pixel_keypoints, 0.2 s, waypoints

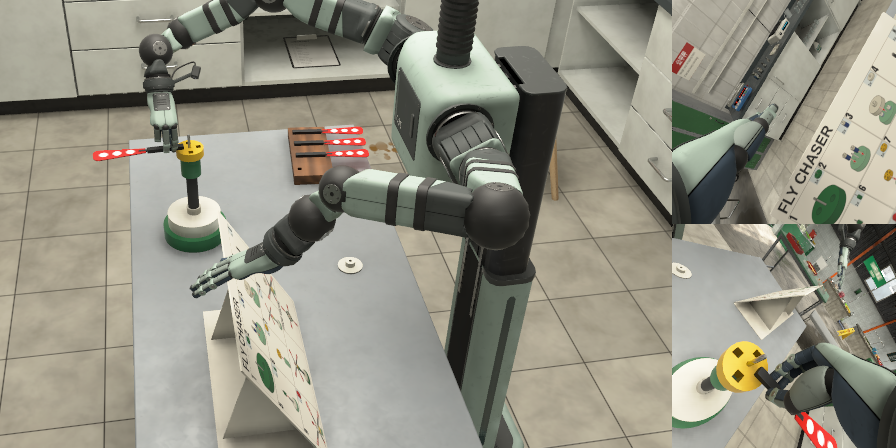R -358 -168 1892, -8 78 62, 24 62 -75, 8, tips 12 27 104, 21 47 105, 4 47 105, -8 36 47. L -139 116 1428, -4 79 61, 100 7 -2, 25, tips 47 -87 62, 23 -120 82, 3 -129 85, -15 -122 82. Base. Camera 1292, 4 -79 -61

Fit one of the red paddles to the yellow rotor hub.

R332308502334376501333383503t503512496i499494498m500495498r500500500 L413519500427606500403603500t500500500i500500500m500500500r500501500
